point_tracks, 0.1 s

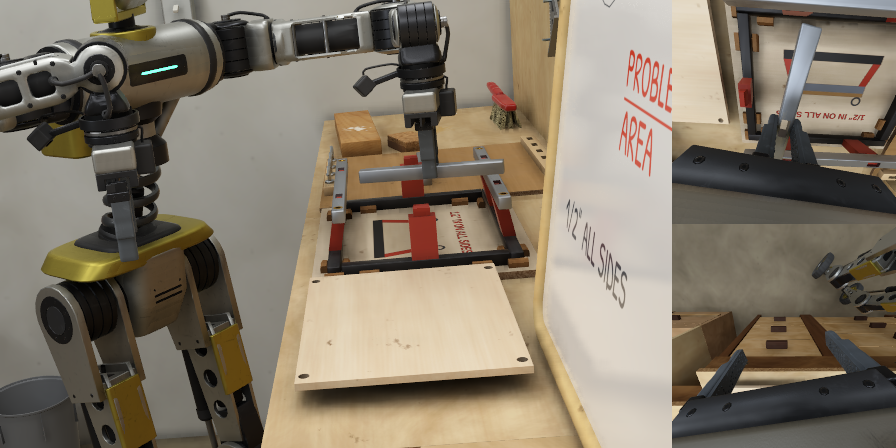R -254 15 1215, 9 95 29, -20 -26 94, 110. L 139 -83 1465, 12 95 28, 19 -30 93, 19. Base. Camera 492, -10 -95 -28
0: (111.7, 139.4, 1.181)
1: (127.4, 251.0, 1.154)
2: (126.9, 221.5, 1.276)
10: (421.7, 86.0, 1.431)
11: (431.1, 163.6, 1.483)
12: (428.4, 170.1, 1.447)
base: (0.000, 0.000, 0.000)

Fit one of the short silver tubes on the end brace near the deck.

0: (111.4, 139.3, 1.181)
1: (127.1, 251.0, 1.154)
2: (126.6, 221.4, 1.276)
10: (414.4, 93.1, 1.390)
11: (422.8, 174.4, 1.433)
12: (422.9, 177.8, 1.414)
